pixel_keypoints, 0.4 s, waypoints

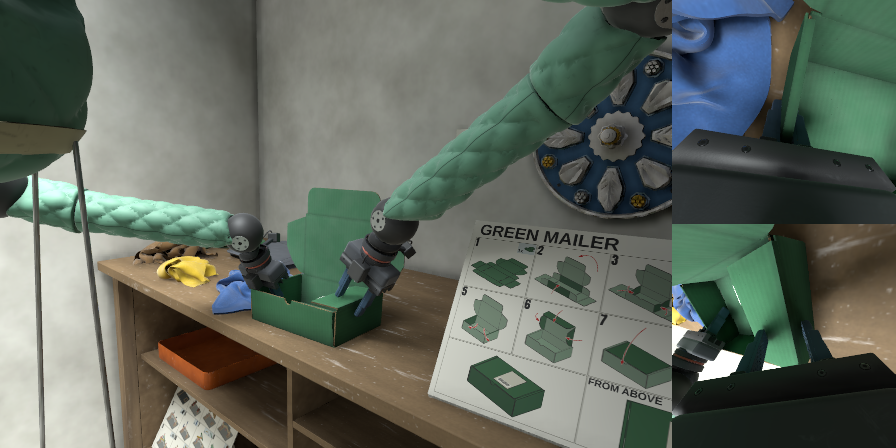R 30 158 948, -37 79 49, 66 60 -46, 48. L -139 188 1117, 31 81 50, 77 10 -63, 9. Base. Camera 379, 1 -99 -15

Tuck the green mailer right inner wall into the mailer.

R524548503506608506528631504 L423562499445618502439615498 B500500500
